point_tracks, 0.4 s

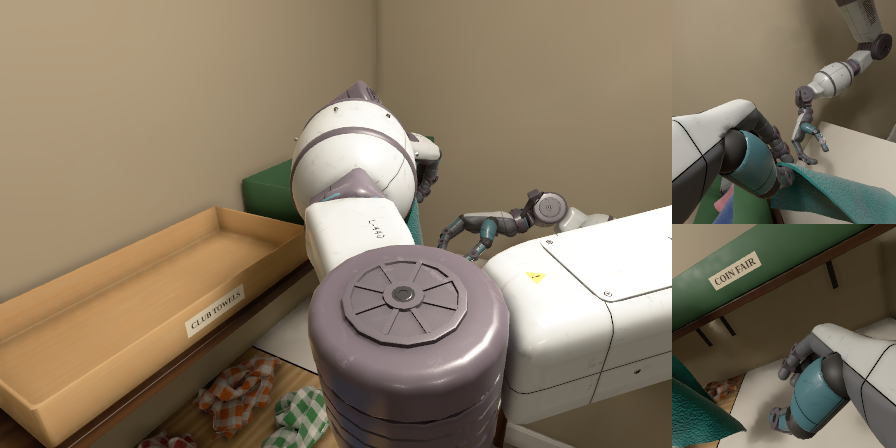R 300 75 1084, -64 72 -26, -65 -33 68, 43, tips 21 27 153, 30 90 155, 6 90 154. L 147 -56 839, 6 66 75, -81 48 -35, 0, tips 23 -49 152, 30 -70 154, 5 -69 153. Base. Camera 1518, -5 -91 -41
0: (480.8, 218.2, 1.114)
1: (465.1, 257.5, 1.062)
2: (444.0, 248.0, 1.105)
3: (0.021, 0.027, 0.153)
4: (0.030, 0.090, 0.155)
5: (0.006, 0.090, 0.154)
10: (415.1, 145.6, 0.749)
11: (406.6, 196.8, 0.836)
12: (414.3, 192.1, 0.843)
13: (0.023, -0.049, 0.152)
14: (0.030, -0.070, 0.154)
15: (0.005, -0.069, 0.153)
base: (0.000, 0.000, 0.000)

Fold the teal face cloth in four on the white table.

0: (465.5, 217.5, 1.123)
1: (454.9, 256.8, 1.061)
2: (433.0, 249.0, 1.097)
3: (0.021, 0.029, 0.153)
4: (0.030, 0.087, 0.155)
5: (0.006, 0.089, 0.154)
10: (415.1, 145.5, 0.749)
11: (406.6, 196.7, 0.836)
12: (414.3, 192.1, 0.843)
13: (0.022, -0.058, 0.149)
14: (0.030, -0.062, 0.152)
15: (0.006, -0.068, 0.153)
